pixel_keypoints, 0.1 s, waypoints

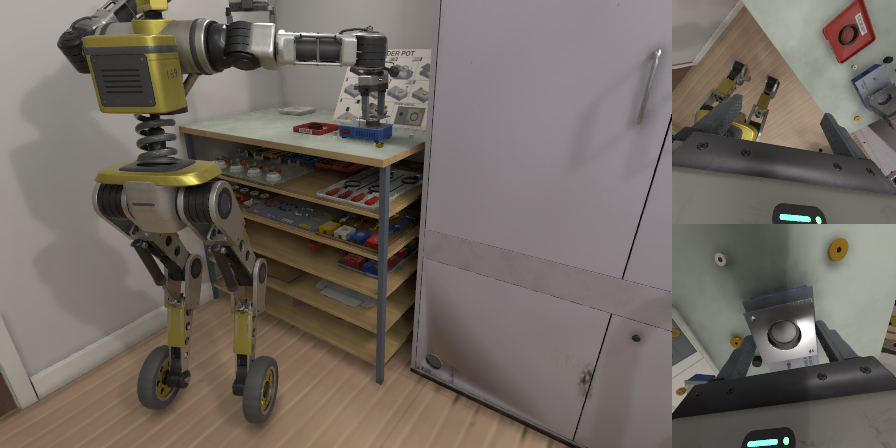R 122 -359 1336, 3 91 41, -58 35 -74, 83. L -252 -562 1240, 3 91 41, 100 -3 1, 110. Base. Camera 1156, -3 -91 -41

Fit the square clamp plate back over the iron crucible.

R536280502543334499529340505 L412156500438221500395223500 B500500500
